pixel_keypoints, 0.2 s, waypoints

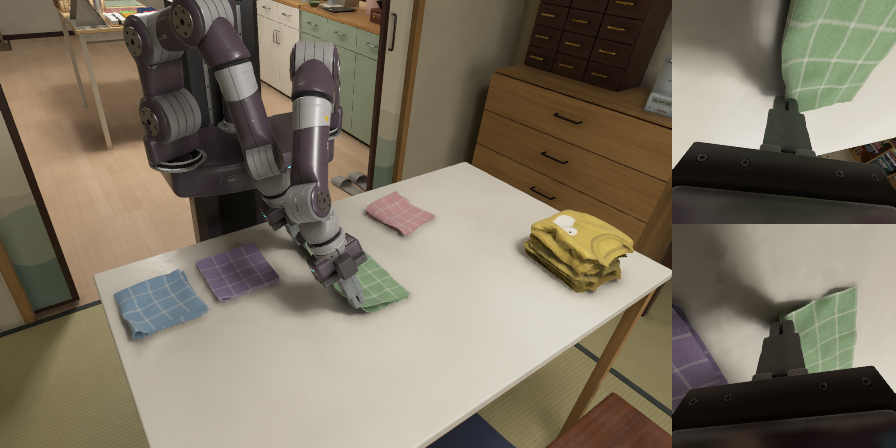R -86 29 1040, 24 68 69, 81 -53 25, 2. L 38 144 879, 39 81 45, 81 -53 26, 2. Base. Camera 1420, 4 -83 -56

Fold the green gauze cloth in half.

R439470499455526501461522499 L489546501517613500510621501 B500500500
